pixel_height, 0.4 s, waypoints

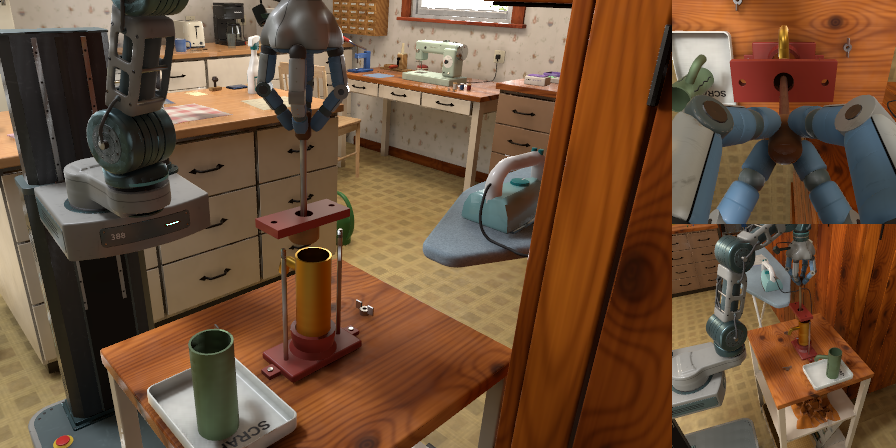R -46 171 773, -1 100 1, 100 1 -6, 17, tips 0 -17 157, 18 0 157, 0 19 157, -18 0 157. Camera 564, 1 40 92, 100 -2 0

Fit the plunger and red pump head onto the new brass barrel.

R311125387499500499485t500520489i469500480m500469480r528500482
